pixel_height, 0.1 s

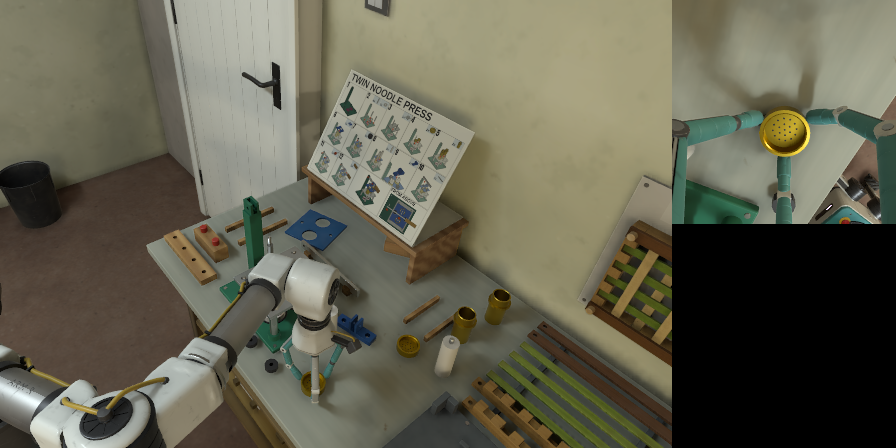R -12 906 573, 0 100 0, -82 0 -57, 51, tips 0 -31 200, 28 16 199, -27 16 200. Base. Camera 929, 3 64 77, 100 -4 0

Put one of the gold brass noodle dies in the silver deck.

R312380023500500500483t500502500i499500500m501499500 B500500500
